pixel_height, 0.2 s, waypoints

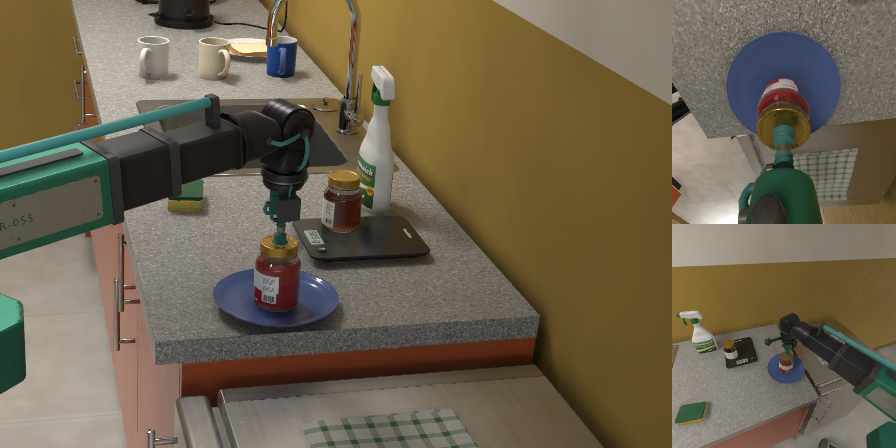R -34 721 1580, 0 100 0, 93 0 36, 40. Camera 831, 3 40 92, 100 -7 0

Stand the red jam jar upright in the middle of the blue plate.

R279242110500500500500
